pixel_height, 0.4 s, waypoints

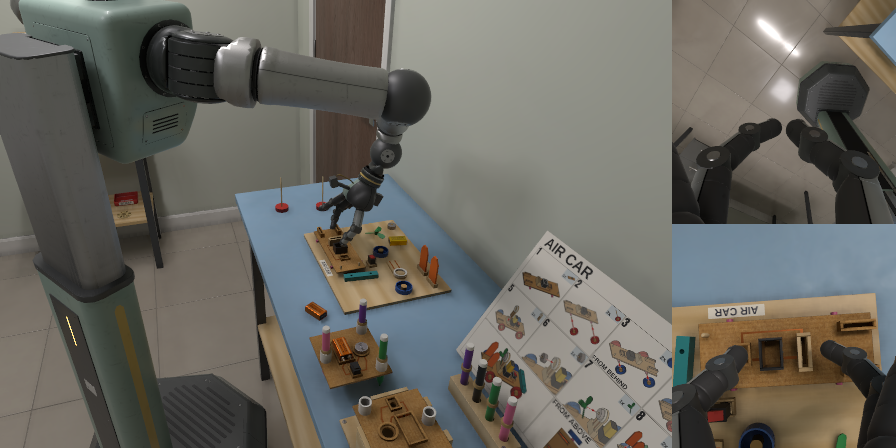R 24 671 1071, -46 88 -15, -32 -1 95, 61, tips 0 -40 145, 23 99 132, 0 39 147, -23 102 129. L -556 346 1491, 0 100 0, 80 0 -60, 3, tips 0 11 145, 23 -101 131, 0 -9 146, -23 -101 131. Base. Camera 743, 1 52 86, 100 -2 0

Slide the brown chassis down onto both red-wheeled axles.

R339239046499501500501t500500500i500504496m500500500r500500500 L143057397500500500501t500500500i500498498m500500500r500498498 B500500500
